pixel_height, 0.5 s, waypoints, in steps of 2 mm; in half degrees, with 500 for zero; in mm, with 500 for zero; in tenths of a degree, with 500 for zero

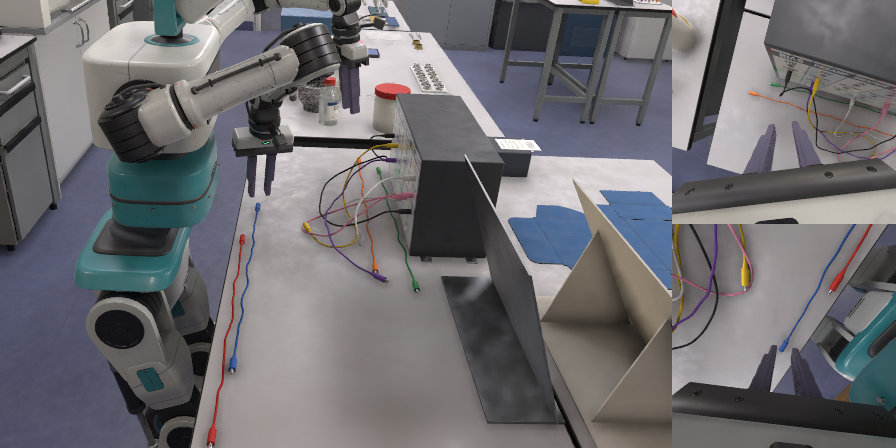R -144 672 1361, -8 97 22, -94 0 -35, 27. L 66 521 1558, 13 99 7, 45 0 -89, 30. Base. Camera 1593, 3 48 87, 100 -5 0

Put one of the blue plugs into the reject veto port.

R257204437500500500500 L350105536 B500500500
